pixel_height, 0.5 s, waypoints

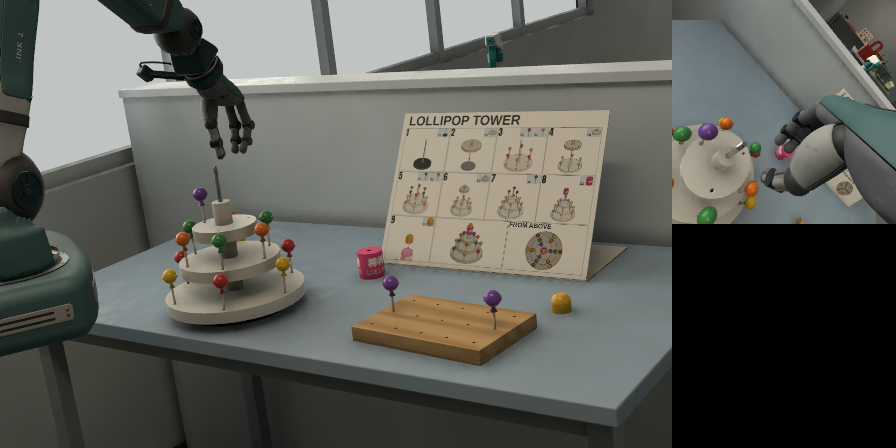R -224 304 1727, -2 100 -4, 49 4 87, 33, tips 15 23 124, 22 71 126, 4 71 125. Base. Camera 598, -3 26 97, 99 13 0

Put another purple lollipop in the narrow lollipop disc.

R307176245493534505501t500500500i500501500 B500500500
